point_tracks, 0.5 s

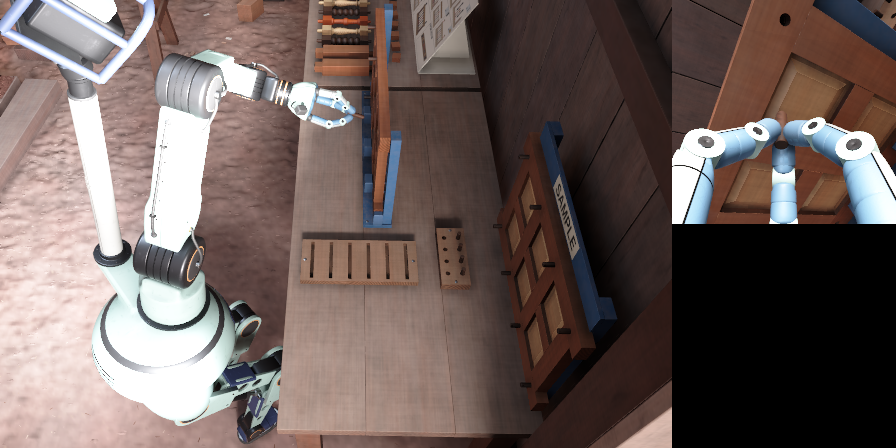R 31 -272 1444, 95 27 12, -24 49 83, 3, tips 0 -11 146, 7 4 145, -9 5 146. Base. Camera 1289, 0 -59 -81
0: (300.6, 97.7, 1.430)
1: (348.9, 109.1, 1.434)
2: (346.4, 115.4, 1.454)
3: (0.000, -0.011, 0.146)
4: (0.007, 0.004, 0.145)
5: (-0.009, 0.005, 0.146)
base: (0.000, 0.000, 0.000)

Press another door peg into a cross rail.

0: (306.1, 90.7, 1.465)
1: (354.6, 88.1, 1.454)
2: (354.0, 97.1, 1.477)
3: (0.000, 0.006, 0.136)
4: (-0.013, -0.008, 0.130)
5: (0.012, -0.011, 0.129)
